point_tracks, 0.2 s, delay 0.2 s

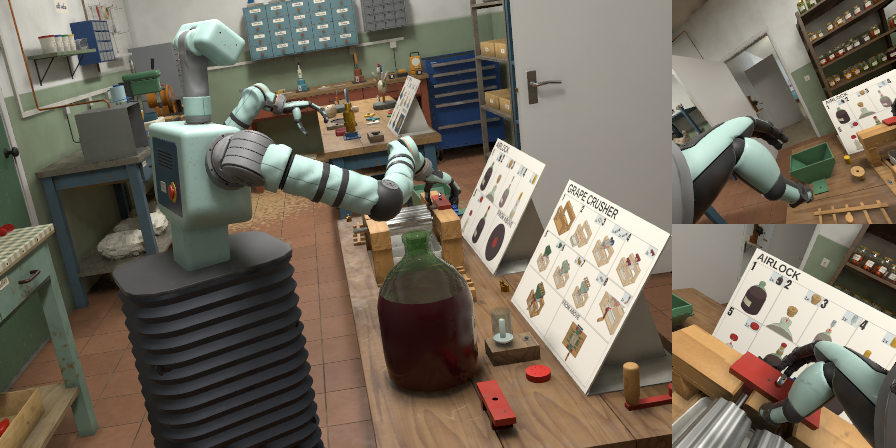R 287 -65 1889, 11 79 60, 99 -16 2, 47, tips 12 9 104, 20 68 105, 6 69 105. L -63 -304 2143, 58 81 2, -79 57 -21, 62, tips 13 -1 104, 20 -77 105, 5 -76 105. Base. Camera 1409, -15 -95 -27
0: (439.0, 162.2, 1.817)
1: (427.9, 201.2, 1.888)
2: (452.2, 197.4, 1.889)
3: (0.012, 0.009, 0.104)
4: (0.020, 0.068, 0.105)
5: (0.006, 0.069, 0.105)
10: (292.0, 93.3, 2.141)
11: (304.1, 132.2, 2.134)
12: (325.3, 117.7, 2.152)
13: (0.013, -0.001, 0.104)
14: (0.020, -0.077, 0.105)
15: (0.005, -0.076, 0.105)
base: (0.000, 0.000, 0.000)

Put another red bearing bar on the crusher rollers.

0: (437.8, 148.2, 1.806)
1: (427.0, 188.0, 1.878)
2: (450.9, 184.2, 1.879)
3: (0.012, 0.011, 0.104)
10: (292.2, 93.3, 2.141)
11: (304.2, 132.1, 2.134)
12: (325.4, 117.7, 2.151)
13: (0.013, -0.002, 0.104)
